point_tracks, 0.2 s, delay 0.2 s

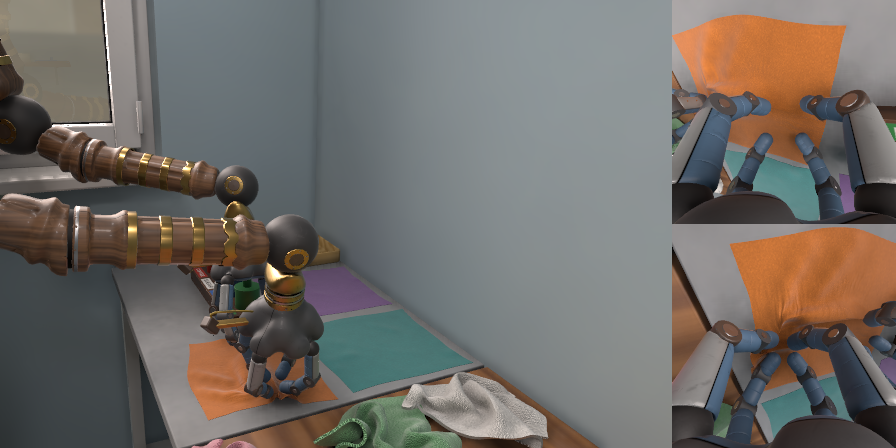R -102 262 965, -13 83 54, 45 -43 78, 23, tips 0 -23 175, 19 0 173, 0 20 173, -20 0 173. L -160 210 1093, 10 99 -2, -89 10 44, 59, tips 0 42 180, 37 0 179, 0 -37 179, -37 0 179. Base. Camera 1341, 3 -95 -30
0: (279.7, 327.2, 0.901)
1: (267.0, 388.6, 0.948)
2: (280.8, 372.0, 0.982)
3: (0.000, -0.023, 0.175)
4: (0.019, 0.000, 0.173)
5: (0.000, 0.020, 0.173)
6: (-0.020, 0.000, 0.173)
10: (244.3, 271.1, 1.095)
11: (233.4, 334.6, 1.111)
12: (268.1, 334.0, 1.076)
13: (0.000, 0.042, 0.180)
14: (0.037, 0.000, 0.179)
15: (0.000, -0.037, 0.179)
16: (-0.037, 0.000, 0.179)
base: (0.000, 0.000, 0.000)

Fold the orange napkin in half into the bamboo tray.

0: (282.2, 325.9, 0.907)
1: (269.0, 388.7, 0.950)
2: (280.6, 375.7, 0.979)
3: (0.000, -0.021, 0.174)
4: (0.016, 0.000, 0.173)
5: (0.000, 0.016, 0.173)
6: (-0.016, 0.000, 0.173)
10: (244.2, 266.9, 1.093)
11: (233.0, 330.7, 1.109)
12: (268.6, 329.9, 1.073)
13: (0.000, 0.041, 0.179)
14: (0.040, 0.000, 0.179)
15: (0.000, -0.040, 0.179)
16: (-0.040, 0.000, 0.179)
